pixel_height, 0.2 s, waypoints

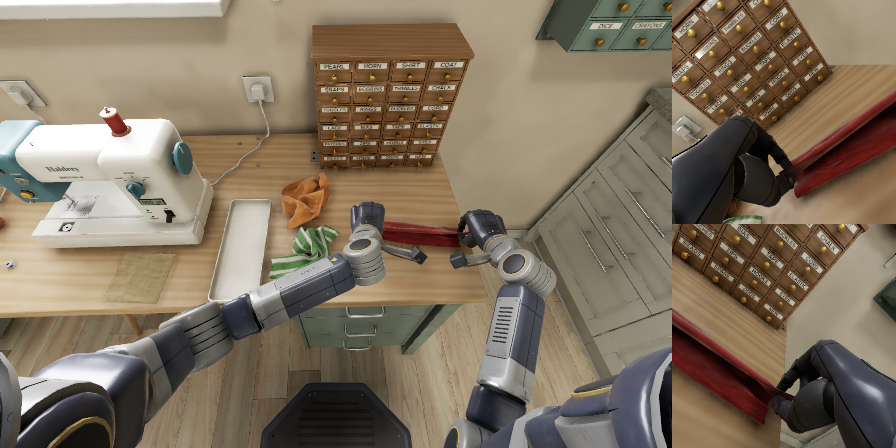R 316 625 406, 0 93 37, 0 -37 93, 0, tips 16 38 122, 17 53 123, 6 45 63, -10 43 56, -22 42 51. L 92 625 427, 5 93 37, -13 37 -92, 0, tips 16 -39 123, 16 -54 124, 7 -45 63, -10 -43 56, -22 -42 51. Base. Head 0 55. Camera 904, 0 82 57, 100 0 0

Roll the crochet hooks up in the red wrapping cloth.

R461236274503500500500t502511496i501490495r500500500l501499501 L371229274503500499500t501487495i502512495m500500500r500500500l500500500 B500500500
